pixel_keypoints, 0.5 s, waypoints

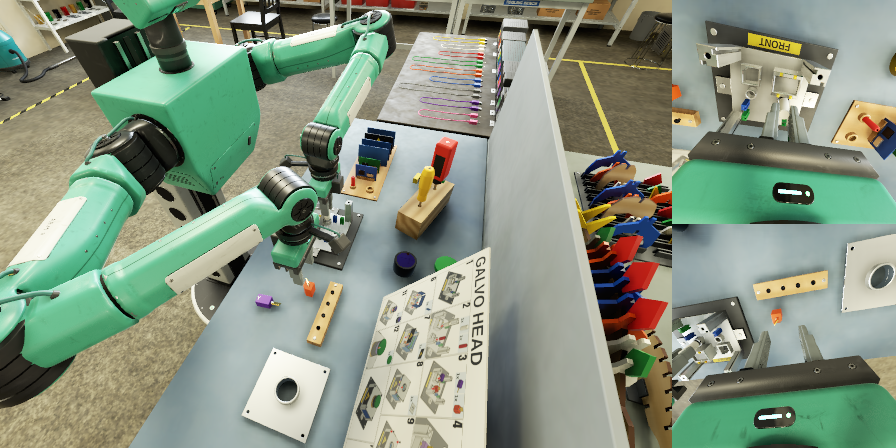R -67 93 628, 4 65 76, -32 72 -61, 42. L -25 -42 818, 3 65 76, 33 -72 61, 15. Base. Camera 666, -3 -66 -75

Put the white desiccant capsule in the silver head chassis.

R460511500472548500461585500 L487429512491476506489484517 B500500500
